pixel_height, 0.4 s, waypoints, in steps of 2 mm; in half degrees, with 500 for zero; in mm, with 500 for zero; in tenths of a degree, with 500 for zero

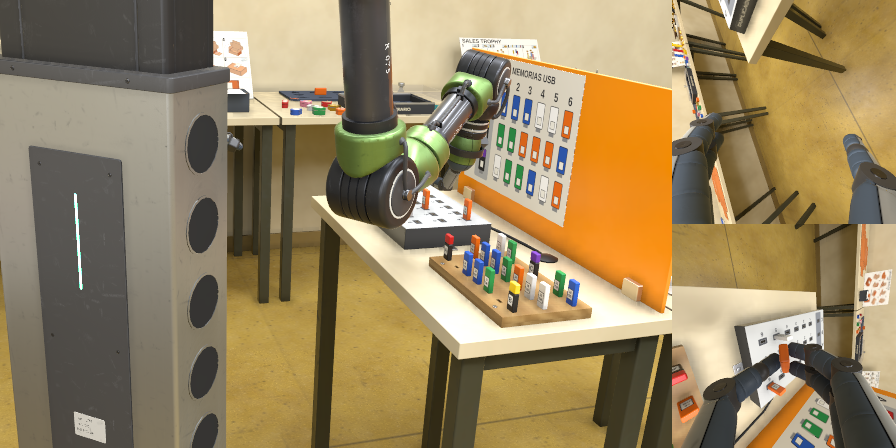R 196 340 1359, -30 65 70, -19 -76 62, 5, tips 0 -10 145, 12 11 146, -12 11 146. L -220 398 1501, 27 69 67, -26 72 -64, 126, tips 0 75 145, 12 -74 147, -12 -74 147. Base. Camera 1263, 2 31 95, 100 -5 0

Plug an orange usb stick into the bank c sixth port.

R427171459489569563495t500506498i500494498m500493497 L220173433 B500500500
